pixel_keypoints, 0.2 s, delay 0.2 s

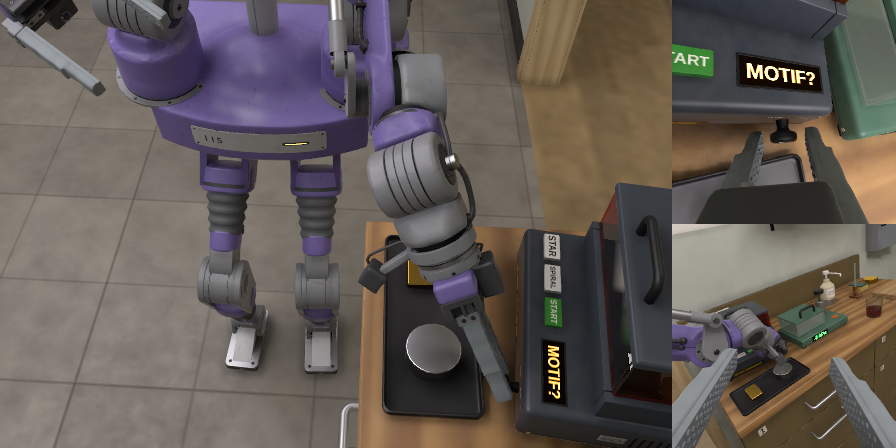R -201 -167 647, 79 58 -22, -62 75 -23, 80. L 172 161 717, 41 87 27, -15 36 -92, 36. Camera 703, 0 -62 -78

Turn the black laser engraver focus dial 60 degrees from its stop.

R203146500 L622588502
